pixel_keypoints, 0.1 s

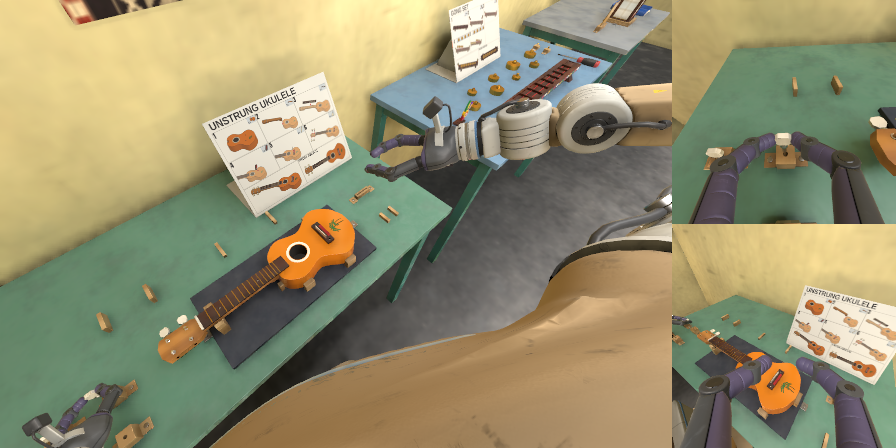R 75 -122 527, -84 6 53, 29 -77 56, 27, tips 0 -22 146, 0 21 146. L -463 327 520, -55 -16 82, 74 -55 39, 14, tips 0 15 146, 0 -16 146. Base. Head -28 54. Camera 686, 0 -58 -81

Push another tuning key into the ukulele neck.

R603384500535418497541391503t500500500i500500500 L242834501262749495250761506t500487494i500519492 B500500500
